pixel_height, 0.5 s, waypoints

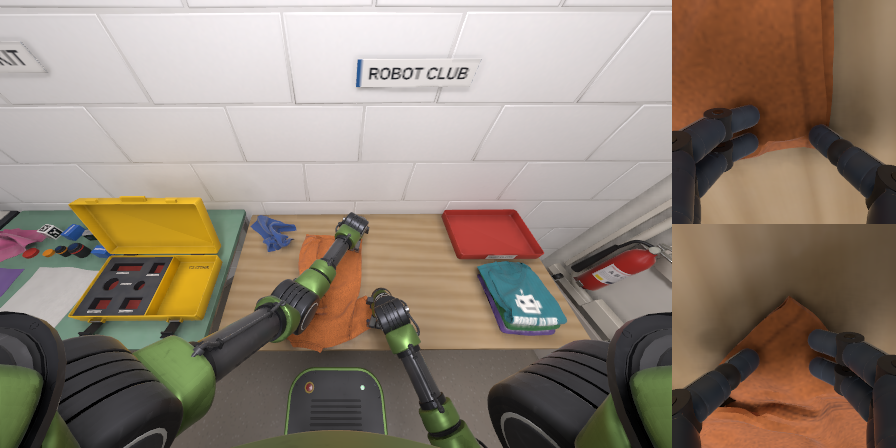R 130 833 240, -11 99 0, -13 -1 -99, 36, tips 0 -27 145, 12 26 146, -12 26 147. L 92 835 542, 1 100 2, 33 -2 94, 36, tips 0 27 145, 12 -26 146, -12 -26 147. Base. Head 0 52. Camera 856, 0 79 61, 100 0 0

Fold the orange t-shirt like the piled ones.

R371313021t500500500i500500500m500500500 L356243016500500500501t500500500i500500500m500500500 B500500500 E500500
